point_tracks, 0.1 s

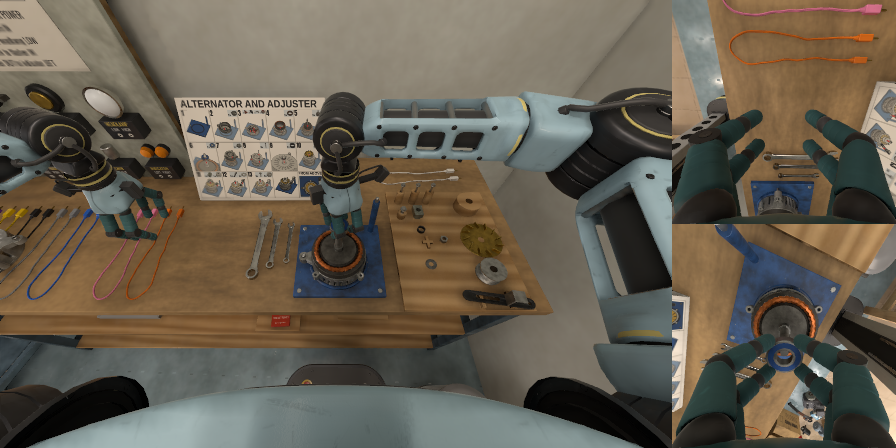R 7 0 489, 0 58 82, 38 75 -53, 18, tips 19 -17 130, 19 18 130, -19 19 131, -19 -17 130. L -415 0 516, 0 58 82, -1 -82 58, 44, tips 19 30 131, 19 -30 131, -19 -30 131, -19 30 131. Base. Head 0 54. Camera 579, 0 -58 -81
0: (339.2, 181.7, 0.391)
1: (335.0, 216.3, 0.499)
2: (342.0, 230.0, 0.479)
3: (0.019, -0.017, 0.130)
4: (0.019, 0.018, 0.130)
5: (-0.019, 0.019, 0.131)
6: (-0.019, -0.017, 0.130)
10: (104.2, 184.2, 0.418)
11: (154.3, 211.6, 0.534)
12: (141.1, 235.0, 0.498)
13: (0.019, 0.030, 0.131)
14: (0.019, -0.030, 0.131)
15: (-0.019, -0.030, 0.131)
16: (-0.019, 0.030, 0.131)
base: (0.000, 0.000, 0.000)
head: (0.001, 0.950)

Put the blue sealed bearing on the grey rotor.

0: (339.2, 184.1, 0.396)
1: (336.2, 220.3, 0.500)
2: (340.5, 228.7, 0.488)
3: (0.018, -0.014, 0.129)
4: (0.019, 0.016, 0.129)
5: (-0.019, 0.016, 0.130)
6: (-0.019, -0.014, 0.129)
10: (104.1, 184.2, 0.418)
11: (154.2, 211.6, 0.534)
12: (141.1, 235.0, 0.498)
head: (0.000, 0.950)
